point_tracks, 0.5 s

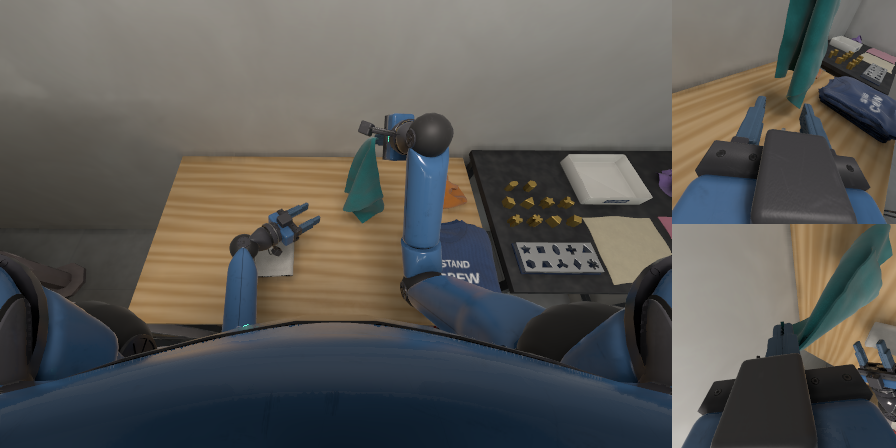R 116 -217 663, -21 -28 94, -1 96 29, 3. L -80 -32 813, 75 -43 50, 63 69 -36, 51. Base. Head 0 63. Camera 1742, 0 -46 -89
0: (401.5, 136.7, 0.551)
1: (380.4, 133.4, 0.660)
2: (379.9, 142.8, 0.666)
10: (276.3, 229.9, 0.754)
11: (316.2, 220.5, 0.801)
12: (302.8, 205.3, 0.826)
base: (0.000, 0.000, 0.000)
head: (0.001, 1.098)

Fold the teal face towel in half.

0: (402.1, 134.5, 0.534)
1: (380.4, 132.4, 0.644)
2: (380.0, 140.8, 0.650)
10: (276.3, 233.0, 0.757)
11: (316.4, 222.3, 0.797)
12: (303.1, 206.8, 0.822)
